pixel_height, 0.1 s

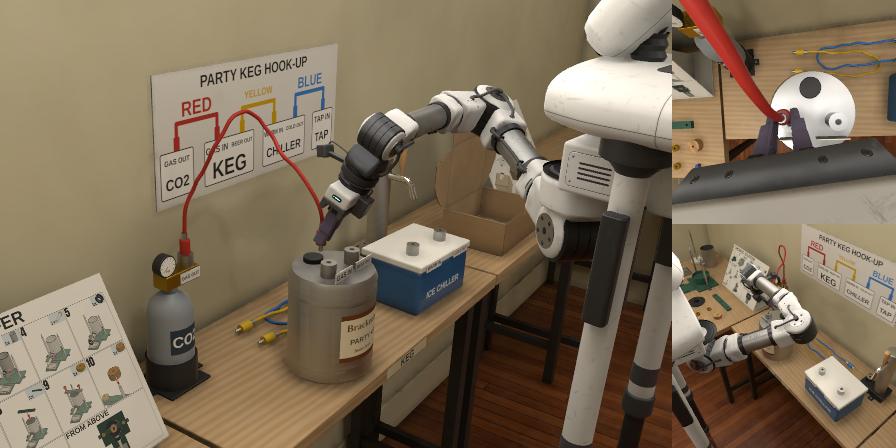R 2 536 1314, -40 90 17, 42 2 90, 18. Base. Camera 828, 2 36 93, 100 -4 0

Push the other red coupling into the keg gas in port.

R331238287503498500482
